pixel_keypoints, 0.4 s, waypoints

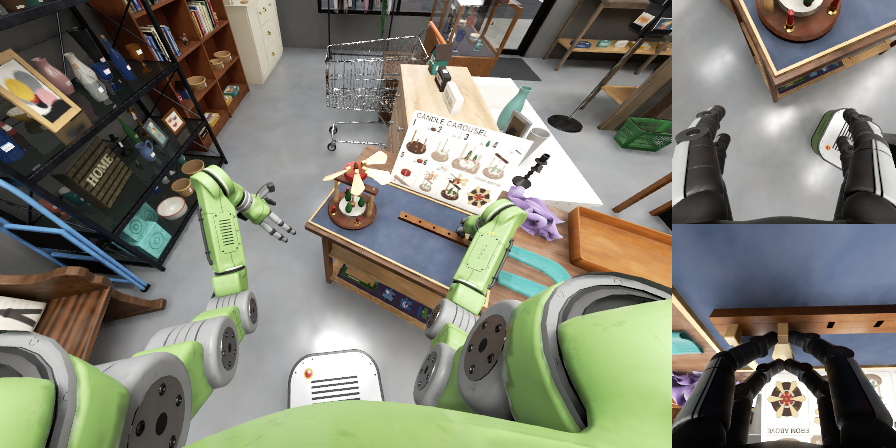R 481 31 811, 22 19 96, -87 -40 28, 8, tips 18 -12 147, 18 11 147, -18 6 146, -18 -6 146. L -193 -12 750, 40 32 86, 56 66 -50, 126, tips 18 74 147, 18 -74 147, -18 -74 147, -18 74 147. Base. Camera 736, 0 -57 -82

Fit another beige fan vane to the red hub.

R645502496634512499629509495t500513495i500481491m500486492r500514492 L416473500451515500433473500 B500500500
